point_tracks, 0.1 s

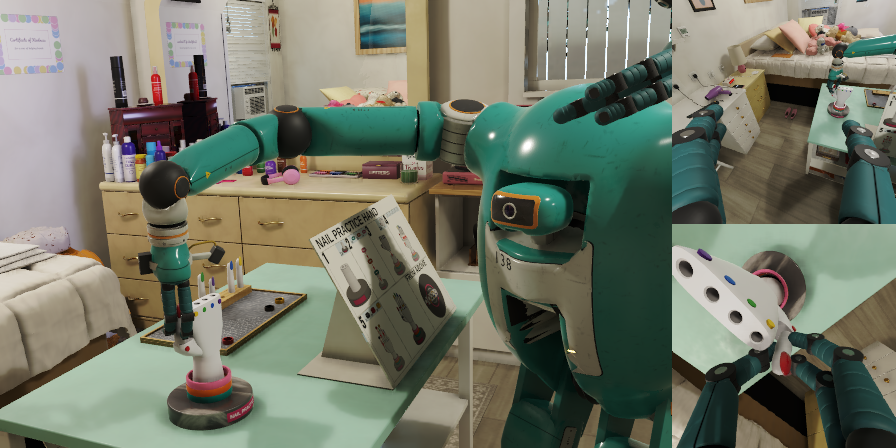R -252 165 1085, 0 95 31, 41 28 -87, 0, tips 0 -13 145, 12 12 145, -12 -5 141. L 250 -116 692, -91 39 12, 9 -9 99, 126, tips 0 75 145, 12 -74 147, -12 -74 147. Base. Camera 564, -5 -97 -23
0: (169.0, 256.6, 1.048)
1: (173.2, 325.6, 1.093)
2: (175.8, 330.8, 1.076)
3: (0.000, -0.013, 0.145)
4: (0.012, 0.012, 0.145)
5: (-0.012, -0.005, 0.141)
10: (700.2, 56.6, 0.678)
11: (566.2, 112.5, 0.765)
12: (605.3, 100.7, 0.620)
13: (0.000, 0.075, 0.145)
14: (0.012, -0.074, 0.147)
15: (-0.012, -0.074, 0.147)
base: (0.000, 0.000, 0.000)

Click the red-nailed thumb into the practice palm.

0: (168.0, 256.4, 1.050)
1: (172.3, 325.0, 1.096)
2: (175.0, 330.3, 1.078)
3: (0.000, 0.006, 0.135)
4: (0.012, -0.003, 0.140)
5: (-0.012, -0.008, 0.139)
10: (698.9, 55.8, 0.678)
11: (565.0, 111.7, 0.765)
12: (603.8, 99.3, 0.620)
